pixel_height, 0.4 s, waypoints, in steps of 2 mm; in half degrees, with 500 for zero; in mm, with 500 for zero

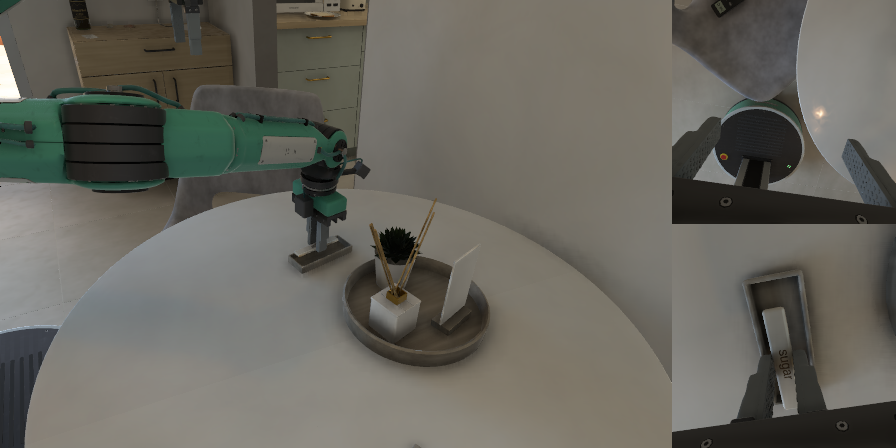R -12 519 748, -1 100 1, 63 1 -77, 17. L -283 193 950, 0 100 0, 50 0 -87, 110. Camera 1308, 3 54 84, 100 -5 0

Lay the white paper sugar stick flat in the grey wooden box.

R317242393500501500497 L186041557500500500500
